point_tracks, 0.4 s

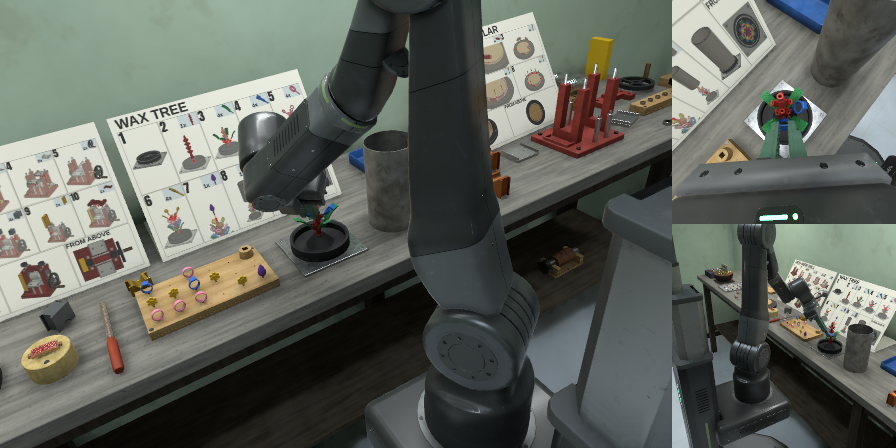R -51 -25 922, 23 40 89, 96 6 -27, 11. Base. Camera 584, -10 -83 -54
0: (286.8, 178.1, 0.815)
1: (299.4, 209.1, 0.926)
2: (315.3, 210.0, 0.918)
base: (0.000, 0.000, 0.000)

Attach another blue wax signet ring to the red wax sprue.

0: (287.2, 178.5, 0.816)
1: (295.9, 209.3, 0.929)
2: (319.5, 210.7, 0.916)
